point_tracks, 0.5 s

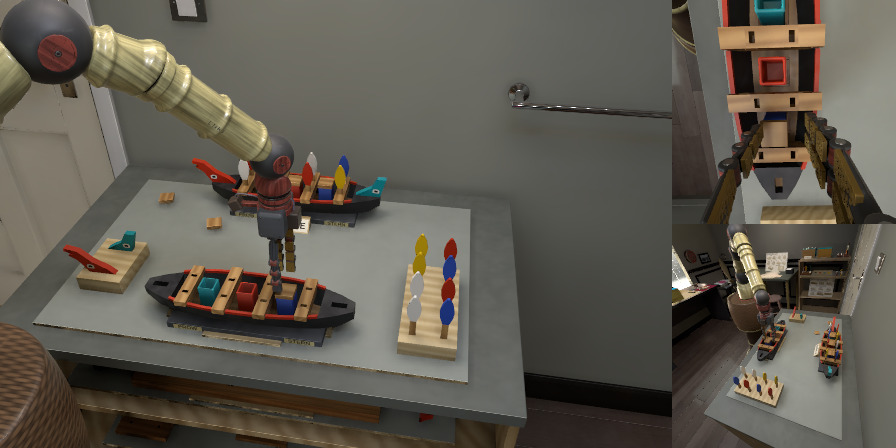R -114 101 1261, 1 81 59, 17 -58 80, 54. Base. Camera 966, -1 -81 -59
0: (276.1, 225.1, 1.191)
1: (275.6, 283.5, 1.232)
2: (284.0, 260.6, 1.291)
base: (0.000, 0.000, 0.000)

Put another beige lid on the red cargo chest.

0: (249.1, 191.8, 1.269)
1: (251.2, 247.8, 1.310)
2: (257.0, 227.5, 1.369)
